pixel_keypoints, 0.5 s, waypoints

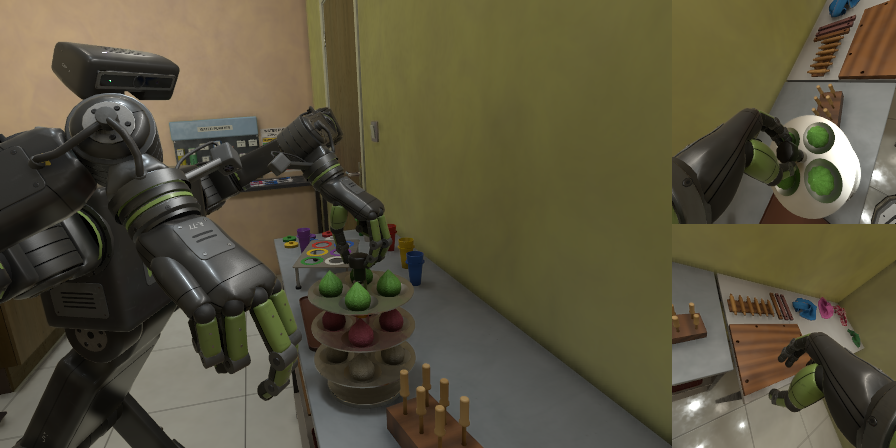R -77 125 364, 7 96 26, 84 9 -54, 43, tips 15 17 125, 24 76 125, 6 76 125, -10 40 66, -22 39 59. L 39 57 705, 6 96 26, -90 -7 44, 27, tips 13 -24 124, 24 -66 125, 7 -66 125, -10 -43 56, -22 -42 51. Base. Camera 479, -7 -97 -25

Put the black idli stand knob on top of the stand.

R393515500384697503441729496t500501500i500500500m500500500r500500500l500500499 L516445500519545507523555493t505464487i498515495m499519492r500500499l501501500 B500500500
